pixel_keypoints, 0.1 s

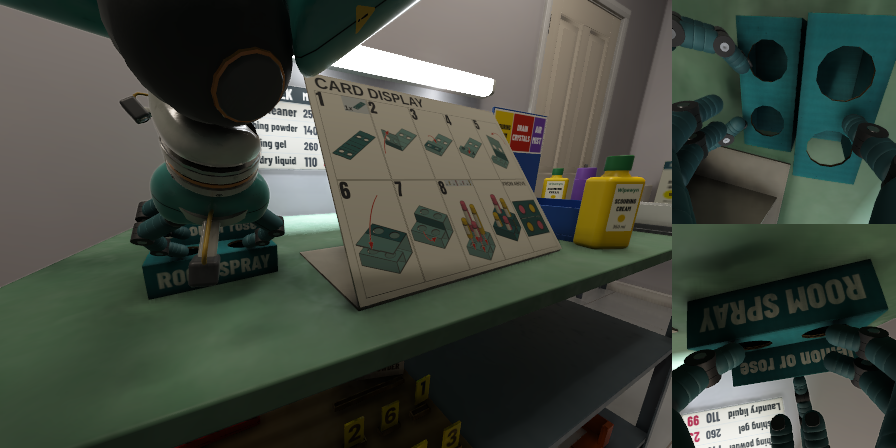R -151 24 286, -41 46 79, -90 -3 -44, 59, tips 0 -38 136, 12 38 138, -12 38 138. L -181 -34 324, 10 99 4, -52 2 85, 92, tips 0 55 146, 12 -54 146, -12 -54 146. Base. Head 17 11. Camera 136, 0 -98 -20

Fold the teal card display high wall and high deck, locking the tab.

R382463516416540509344541503t500497502i500498500m500500500 L366347512373475498377462511t500499500i500501500m500500500 B500500500
